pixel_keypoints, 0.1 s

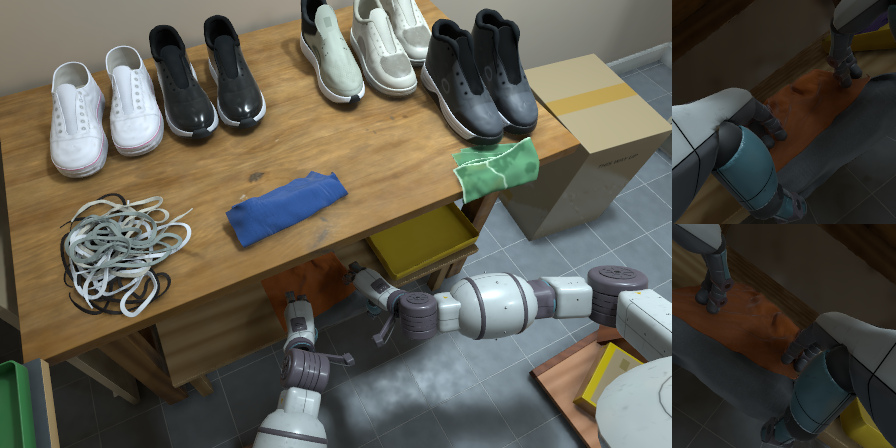R 66 193 1226, -17 35 92, -53 -82 21, 84, tips 21 6 154, 30 110 155, 5 110 155. L -88 258 1179, -8 31 95, 23 93 -28, 80, tips 21 -8 153, 30 -109 154, 6 -108 155. Base. Camera 1495, 1 -56 -83

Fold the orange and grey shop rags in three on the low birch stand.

R534592505533629505514584503t500500500i500499500m500500500 L466641504469674505461622503t500500500i500500500m500500500 B500500500
